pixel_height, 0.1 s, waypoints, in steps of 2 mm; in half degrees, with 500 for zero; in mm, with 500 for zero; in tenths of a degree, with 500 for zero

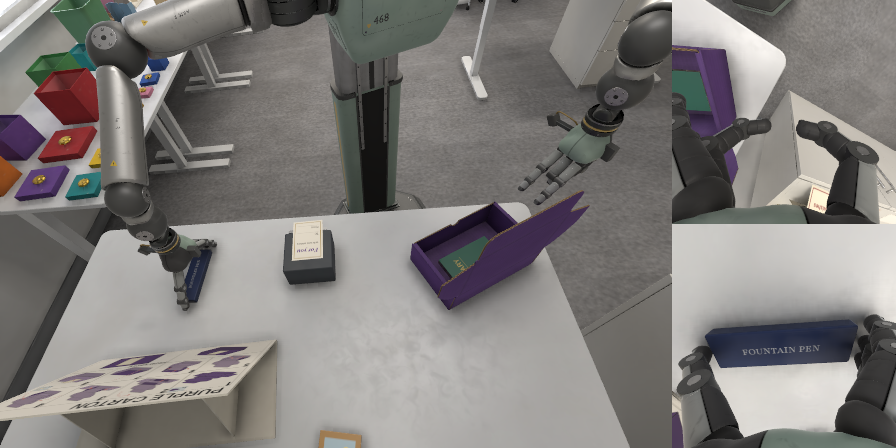R -459 757 403, 0 100 -1, 5 1 100, 126, tips 0 -92 134, 23 89 137, 0 89 137, -23 90 136. L 456 619 523, 0 100 0, 90 0 44, 26, tips 0 22 129, 23 -102 129, 0 -21 130, -23 -102 129. Base. Camera 1566, -9 81 58, 99 11 0

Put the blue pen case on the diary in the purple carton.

R196273405500500500500t500511507i500485509m500485509r500485509 L563178473500500500501t500500501i500501501m500499501r500500500 B500500500
